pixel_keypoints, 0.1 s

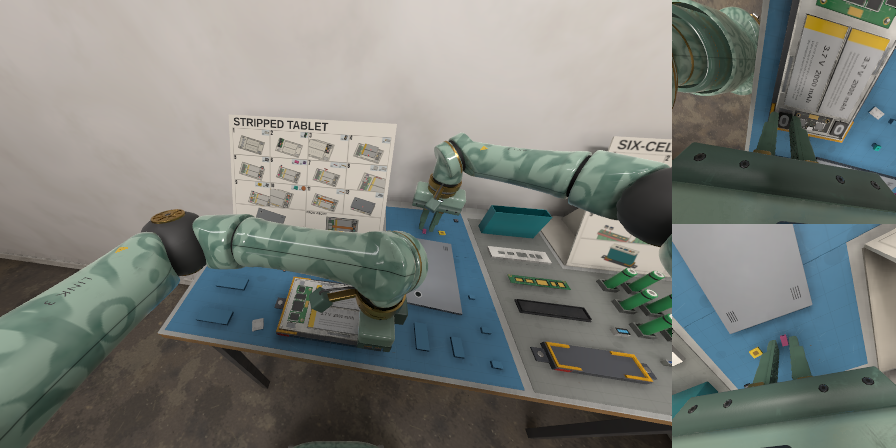R 252 4 620, 0 71 71, -94 -24 24, 16. L 62 195 413, 0 71 70, 14 -70 70, 17. Base. Head 0 45. Camera 1290, 0 -71 -71

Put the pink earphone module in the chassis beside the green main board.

R603451510595505509582501509 L540613506532644501532671511 B500500500 E499500
